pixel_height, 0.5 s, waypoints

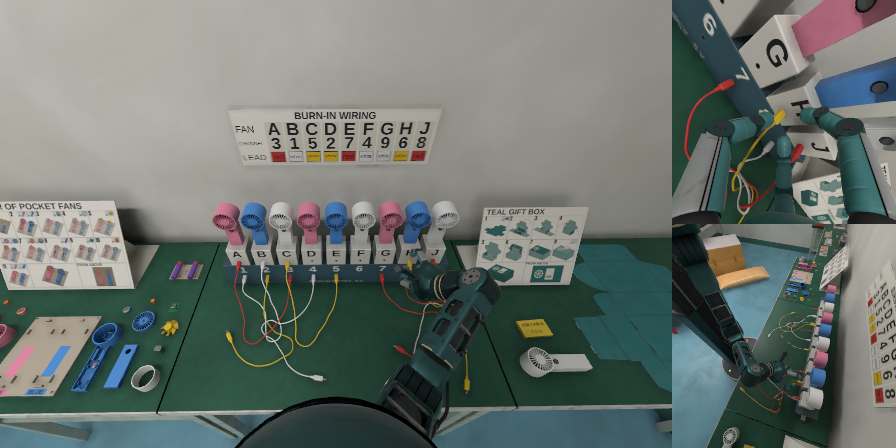R 229 660 473, -5 55 84, 83 -45 35, 34, tips 0 -23 152, 27 15 155, -19 11 152. Base. Head 0 46. Camera 816, 0 72 70, 100 0 0

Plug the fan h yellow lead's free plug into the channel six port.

R422283132515448469495t500500500i493496497m501500499 B500500500
